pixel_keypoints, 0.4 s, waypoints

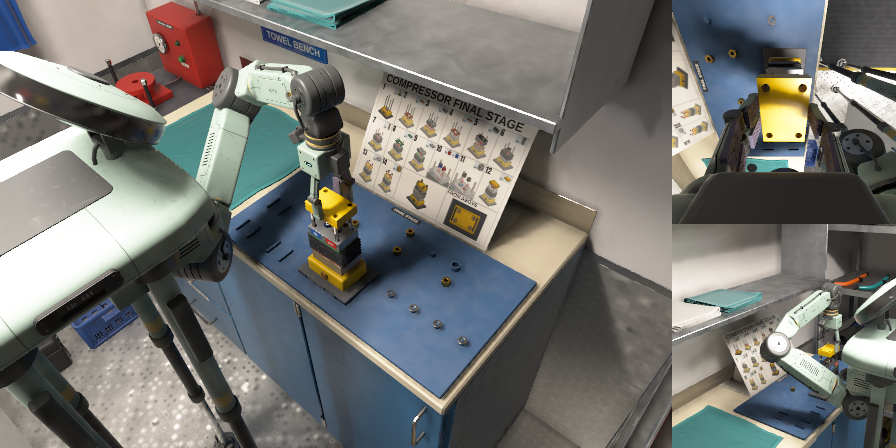R -10 -44 1012, 8 71 70, -69 55 -47, 58. Base. Camera 912, -9 -71 -70

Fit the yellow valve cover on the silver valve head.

R488397505506456503482483507 B500500500
